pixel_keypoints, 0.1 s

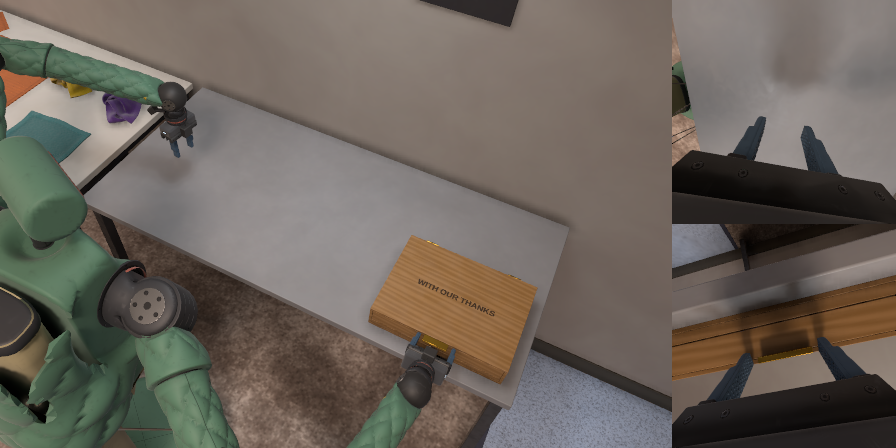R 266 328 1528, 40 -33 85, -88 -38 26, 90. L -496 -246 1843, -4 63 77, 57 -62 54, 50. Base. Camera 2258, 4 -63 -78

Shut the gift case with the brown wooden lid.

R585716499617694499576665500 L341343500355377500340395500 B500500500
